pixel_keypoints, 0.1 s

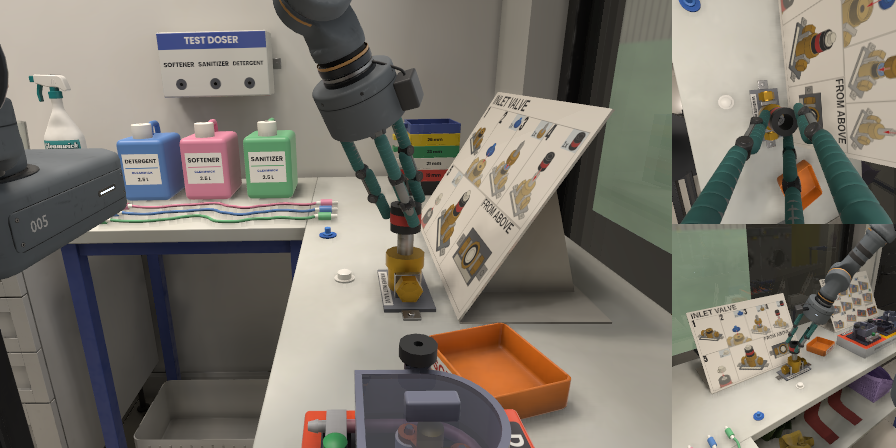R 95 -25 638, 40 74 54, 68 -63 37, 43. Camera 311, -2 -95 -32

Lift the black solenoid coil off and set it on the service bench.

R537335517553462520577429516
